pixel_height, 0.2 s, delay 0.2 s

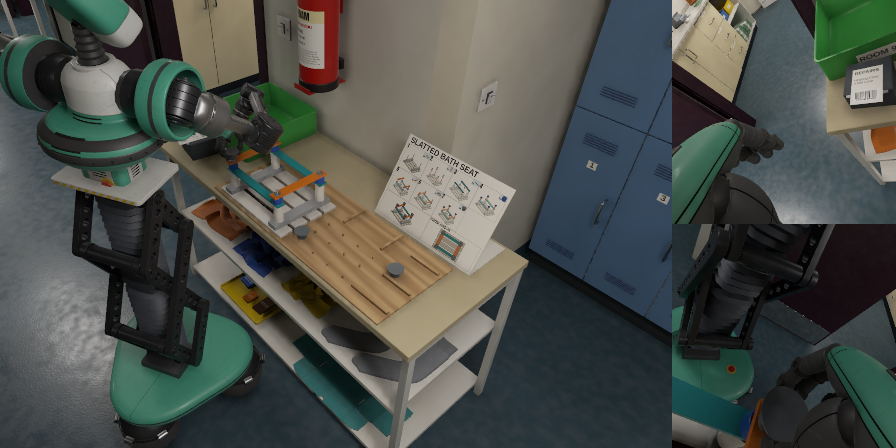R -346 1044 1601, 0 100 -1, -83 -1 -56, 28, tips 15 23 124, 24 67 125, 6 65 124, -10 40 62, -21 39 56. L -822 889 1701, 0 100 -1, -34 -1 -94, 96, tips 15 12 123, 21 -106 124, 4 -106 125, -13 -107 122, -28 -104 102. Base. Camera 1220, 1 65 76, 100 -2 0

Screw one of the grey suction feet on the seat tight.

R231153176500600499485t501519496i499491498m500493497r500500496l500501497 L091097331500500500500 B500500500
